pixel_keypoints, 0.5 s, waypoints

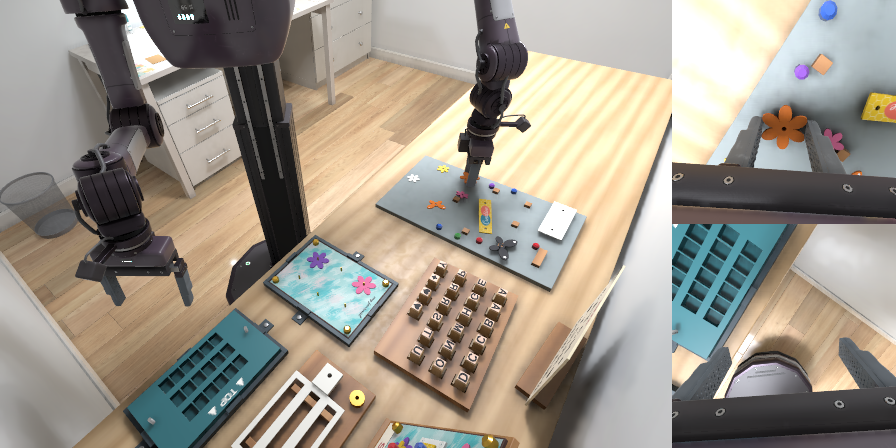R -319 128 645, 0 81 59, -100 -1 0, 110. L 341 -124 940, 5 70 71, -16 71 -69, 43. Base. Camera 646, -5 -69 -72

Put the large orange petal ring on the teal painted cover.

R296528500 L616364425607441433607419430 B500500500
